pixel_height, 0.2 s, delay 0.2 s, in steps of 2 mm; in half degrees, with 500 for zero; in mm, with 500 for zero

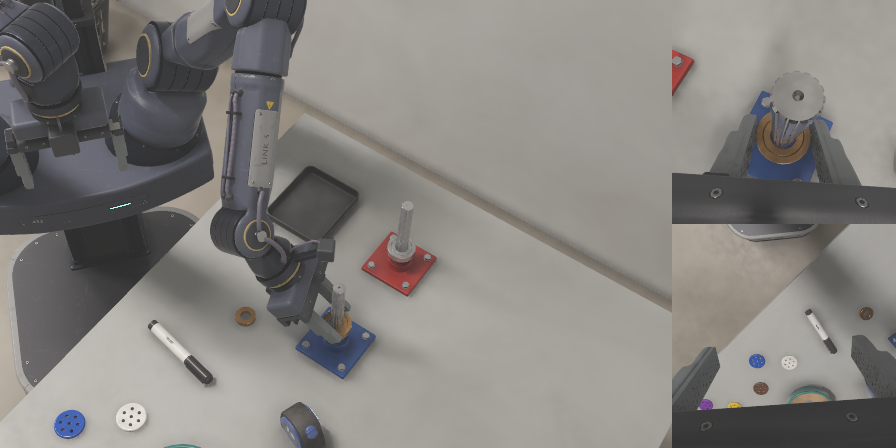R -310 1008 815, 0 100 0, 96 0 27, 110. L 38 1269 747, 60 79 -15, -25 0 -97, 44. Camera 2159, 2 81 59, 100 -3 0

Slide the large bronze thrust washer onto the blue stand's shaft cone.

R074168576500500500500 L335324437500500500489
